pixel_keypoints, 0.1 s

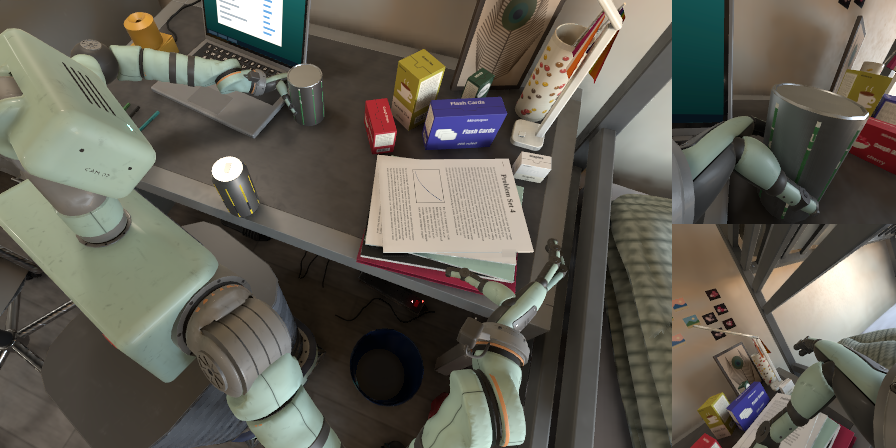R 223 39 509, -17 -72 67, 96 -26 -3, 81, tips 13 -31 89, 18 110 90, 3 111 91. L -86 -338 1004, 73 62 28, -50 77 -40, 81, tips 12 10 103, 18 -91 104, 3 -87 105. Camera 1645, -2 -47 -88

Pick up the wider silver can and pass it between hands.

R707659500t500501501i500499501m500499501 L433265499459329502476299497t502461501i499530504m500512501
